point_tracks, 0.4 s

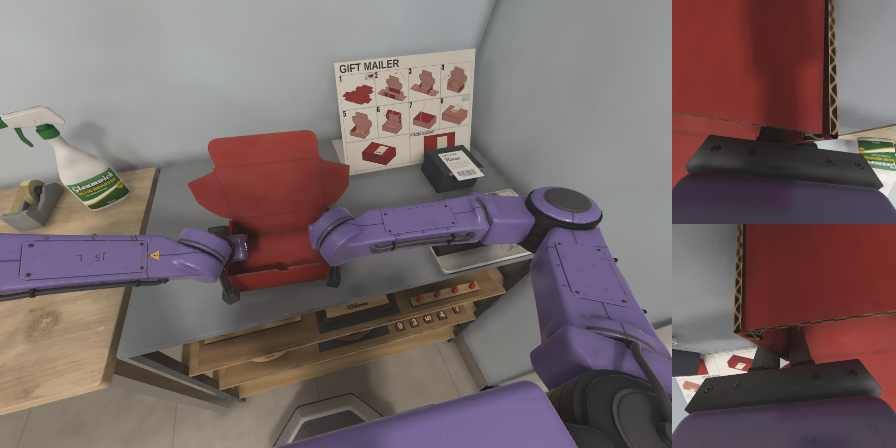R -14 16 639, -9 -2 100, -98 16 -8, 17. L -235 50 627, -11 0 99, -99 13 -10, 13. Base. Head -12 51. Camera 549, 0 -63 -78
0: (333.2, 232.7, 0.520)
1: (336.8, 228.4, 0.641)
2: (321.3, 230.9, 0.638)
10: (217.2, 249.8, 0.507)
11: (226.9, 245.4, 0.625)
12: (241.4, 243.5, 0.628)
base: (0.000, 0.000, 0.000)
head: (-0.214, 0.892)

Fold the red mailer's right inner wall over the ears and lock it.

0: (333.0, 233.5, 0.527)
1: (335.8, 229.9, 0.648)
2: (325.0, 231.9, 0.646)
10: (217.1, 250.2, 0.510)
11: (228.5, 245.2, 0.628)
12: (239.0, 243.7, 0.631)
head: (-0.212, 0.892)
